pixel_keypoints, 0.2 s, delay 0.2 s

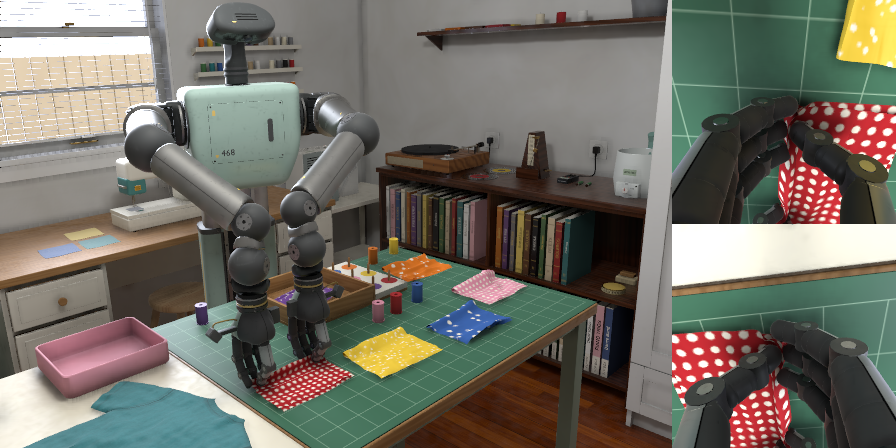R -154 300 1198, 4 96 27, -65 -19 74, 0, tips 0 -11 144, 23 -1 145, 0 6 147, -23 -1 145. L -52 273 1282, 3 96 26, 65 18 -74, 0, tips 0 13 144, 23 1 145, 0 -4 147, -23 1 145. Base. Camera 624, -4 -96 -27

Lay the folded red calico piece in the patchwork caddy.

R417637495424723496419717496t500507497i500500500m500493498r500499500 L473606499478687498472683498t500494498i500500500m500505498r500501499 B500500500
